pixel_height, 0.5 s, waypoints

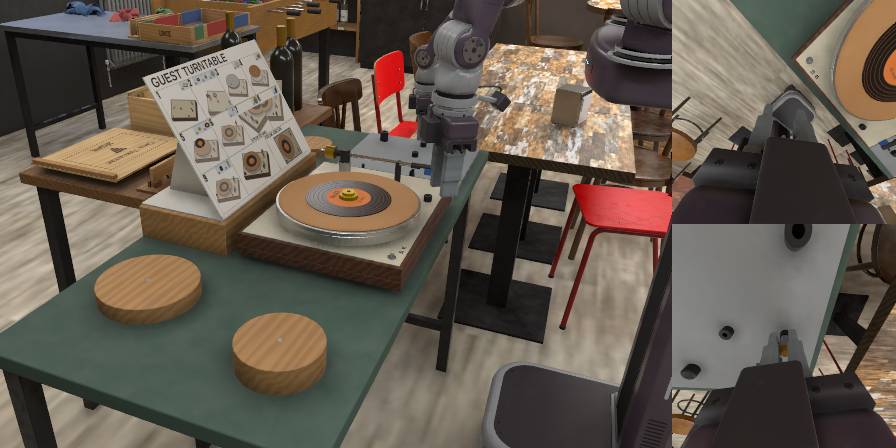R 262 573 1691, 0 100 0, 12 0 99, 14. L 187 397 924, -1 100 1, -23 -1 97, 32. Base. Camera 608, 1 46 89, 100 -2 0

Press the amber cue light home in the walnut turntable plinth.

R424124076499500501486 L443183212501500500500 B500500500
